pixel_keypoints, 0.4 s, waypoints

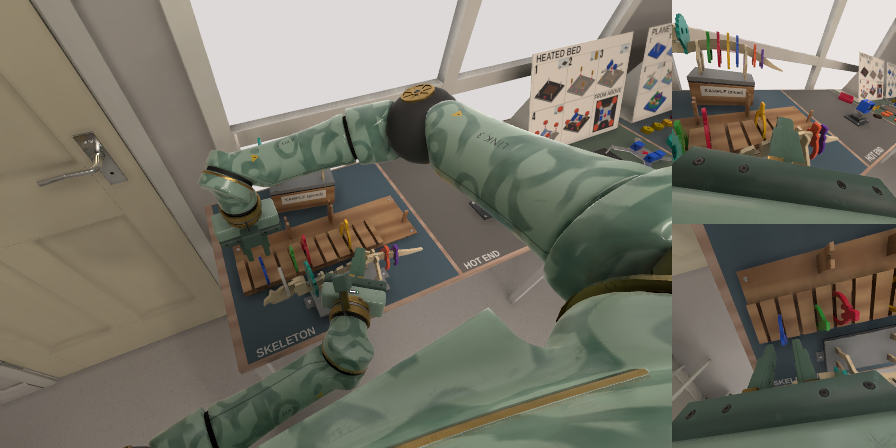R -162 58 628, 1 62 78, 92 -31 24, 24. L 48 63 614, 17 -67 72, 98 14 -10, 0. Base. Head -28 52. Camera 642, 0 -62 -79

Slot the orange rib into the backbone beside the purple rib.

R409488512412547510432537510 L515622504527548506518546506 B500500500
